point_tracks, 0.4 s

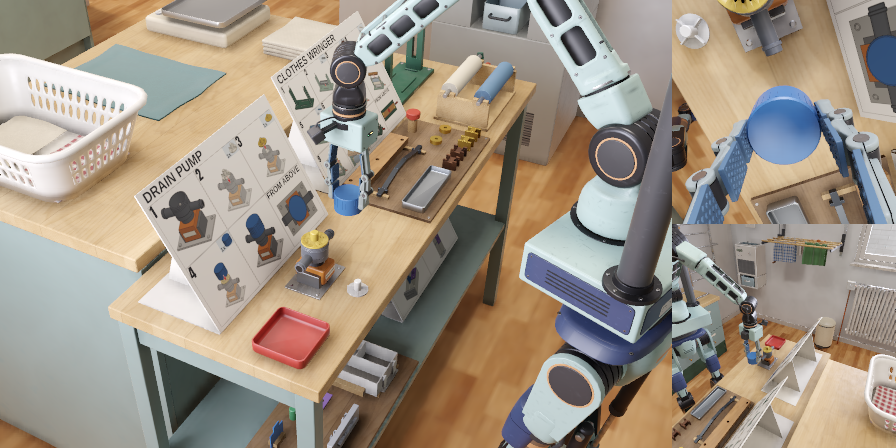R 26 -63 1604, 0 80 60, -83 -34 45, 58. Camera 1051, 0 -80 -60
0: (348.0, 140.2, 1.532)
1: (364.1, 197.9, 1.587)
2: (331.7, 185.5, 1.622)

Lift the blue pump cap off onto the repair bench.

0: (354.8, 151.8, 1.573)
1: (357.1, 211.2, 1.618)
2: (351.3, 192.1, 1.672)
